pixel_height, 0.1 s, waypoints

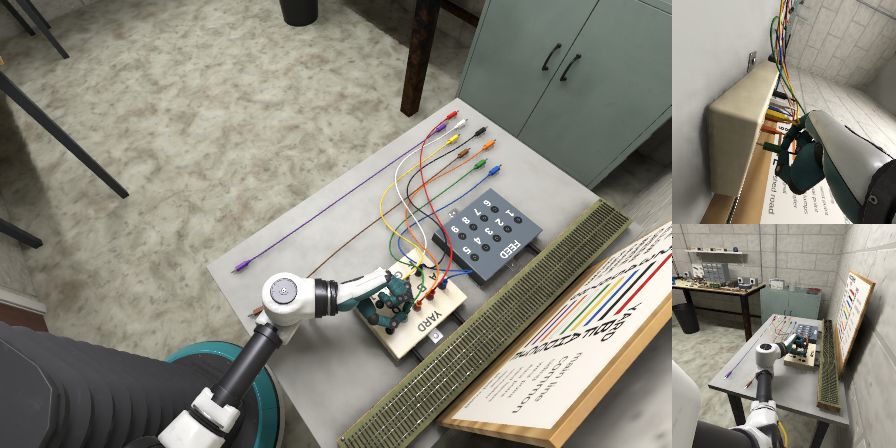R 100 614 144, 79 29 -54, 60 -17 79, 0, tips 17 38 106, 20 53 108, 6 45 63, -10 43 55, -22 42 50. Base. Camera 694, -4 88 47, 100 5 0

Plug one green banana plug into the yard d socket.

R410315078498499506500t502513493i502488493m500500500r500500501l500500500 B500500500
